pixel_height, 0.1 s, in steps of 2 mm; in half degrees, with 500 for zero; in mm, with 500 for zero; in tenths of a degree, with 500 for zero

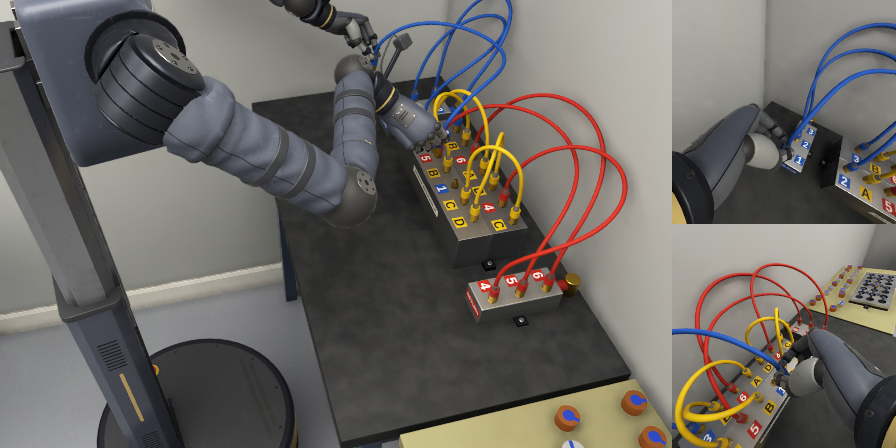R 205 799 1009, 54 74 39, 55 4 -83, 1, tips 16 35 123, 17 57 125, 6 45 63, -10 43 56, -22 42 51. L 90 830 1364, 56 72 -42, -52 -8 -85, 0, tips 15 -37 125, 16 -58 126, 7 -45 63, -10 -43 56, -22 -42 51. Base. Camera 1888, 0 72 69, 100 0 0

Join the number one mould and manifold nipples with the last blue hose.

R450146529501500495499t501509497i501491497m500500501r500500500l500500500 L385066510502499495500t501487496i502513495m500500500r500501501l500500500 B500500500
